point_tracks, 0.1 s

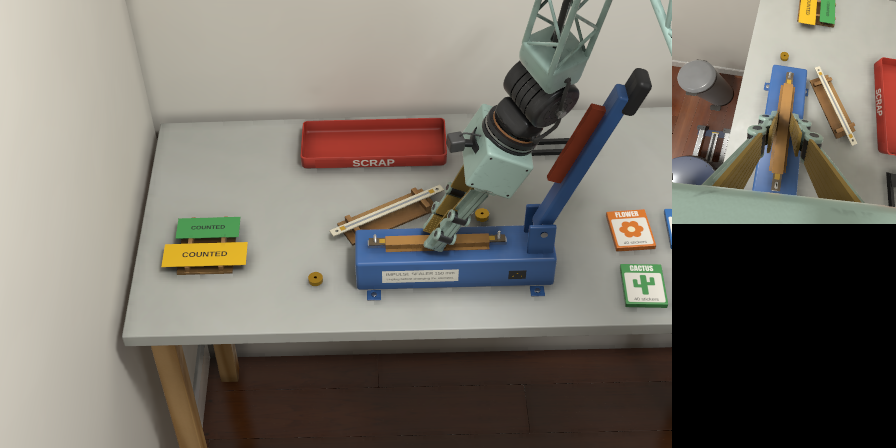R 172 12 1891, -39 63 67, 1 -73 68, 26. Base. Camera 1486, -5 -69 -72
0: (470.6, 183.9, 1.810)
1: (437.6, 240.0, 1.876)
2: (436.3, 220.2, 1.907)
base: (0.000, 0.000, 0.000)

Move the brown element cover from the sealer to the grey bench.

0: (470.5, 183.7, 1.810)
1: (437.4, 238.0, 1.878)
2: (436.4, 221.7, 1.904)
